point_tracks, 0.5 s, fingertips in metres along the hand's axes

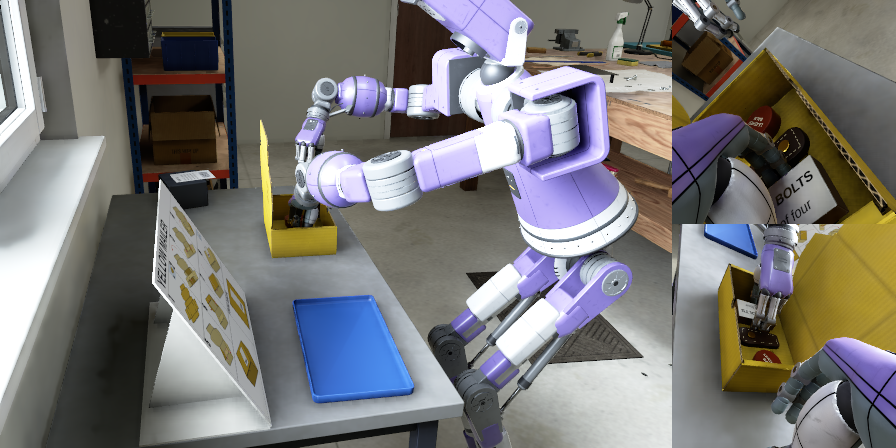R -67 -157 1774, -3 92 38, -41 34 -85, 29, tips 15 25 124, 24 69 125, 6 69 125, -10 40 66. L -84 34 1558, -16 92 35, 19 38 -91, 57, tips 15 -10 125, 24 -83 126, 6 -83 126, -10 -39 64. Base. Camera 655, 2 -92 -39
0: (312.0, 125.7, 1.728)
1: (315.1, 165.2, 1.795)
2: (307.4, 169.8, 1.753)
3 thumb: (0.015, 0.025, 0.124)
4 index: (0.024, 0.069, 0.125)
5 middle: (0.006, 0.069, 0.125)
6 ring: (-0.010, 0.040, 0.066)
10: (308.4, 191.1, 1.516)
11: (303.5, 242.9, 1.523)
12: (299.2, 230.4, 1.593)
13 thumb: (0.015, -0.010, 0.125)
14 index: (0.024, -0.083, 0.126)
15 middle: (0.006, -0.083, 0.126)
16 ring: (-0.010, -0.039, 0.064)
base: (0.000, 0.000, 0.000)

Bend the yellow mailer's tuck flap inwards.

4 index: (0.023, 0.068, 0.125)
5 middle: (0.006, 0.069, 0.126)
10: (308.8, 176.7, 1.499)
11: (303.8, 229.2, 1.506)
12: (299.4, 217.1, 1.577)
13 thumb: (0.015, -0.011, 0.125)
14 index: (0.024, -0.084, 0.126)
15 middle: (0.006, -0.084, 0.126)
16 ring: (-0.010, -0.040, 0.065)
